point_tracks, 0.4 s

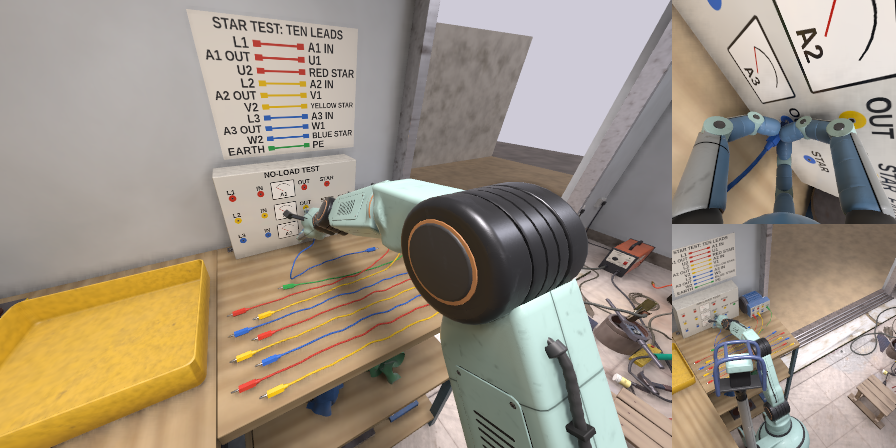R -93 10 747, -37 11 92, 63 -70 34, 5, tips 0 -13 133, 3 2 128, -12 7 133. Base. Head -24 30. Camera 1307, 0 -86 -51
0: (318.1, 221.9, 0.637)
1: (304.7, 228.7, 0.743)
2: (309.6, 223.5, 0.751)
3: (0.000, -0.013, 0.133)
4: (0.003, 0.002, 0.128)
5: (-0.012, 0.007, 0.133)
base: (0.000, 0.000, 0.000)
head: (-0.420, 0.532)

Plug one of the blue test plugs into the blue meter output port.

0: (317.9, 222.0, 0.629)
1: (303.8, 232.5, 0.733)
2: (312.1, 224.1, 0.747)
3: (0.000, -0.019, 0.133)
4: (0.014, 0.008, 0.132)
5: (-0.016, 0.010, 0.133)
head: (-0.419, 0.532)
